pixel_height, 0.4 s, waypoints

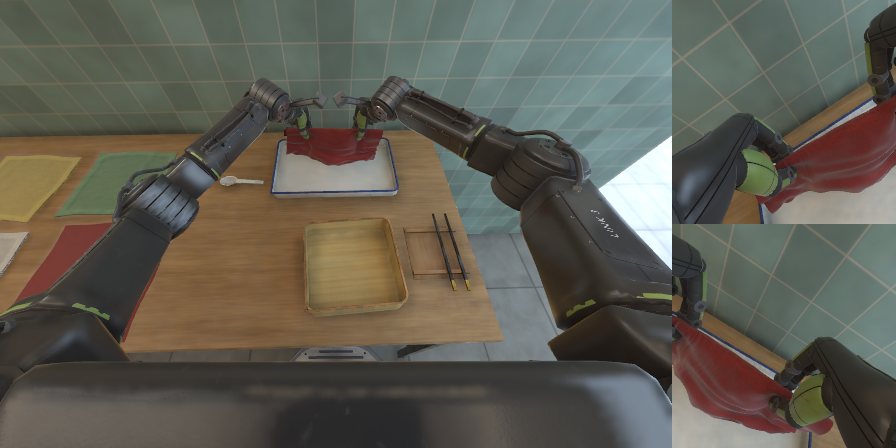R 65 460 612, -15 98 13, -5 -14 99, 1, tips 15 30 124, 24 46 124, 6 46 125, -10 42 57, -21 41 52. L -88 463 615, 15 98 14, -5 15 -99, 0, tips 16 -37 125, 24 -51 125, 7 -50 127, -10 -43 57, -22 -41 52. Base. Head 0 57. Camera 586, 0 84 54, 100 0 0

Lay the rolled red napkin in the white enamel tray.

R356136094504500500499t500507499i498497499m500497498r500500500l500500501 L306137090504500500500t500492498i499504498m499507496r500500500l500500500 B500500500
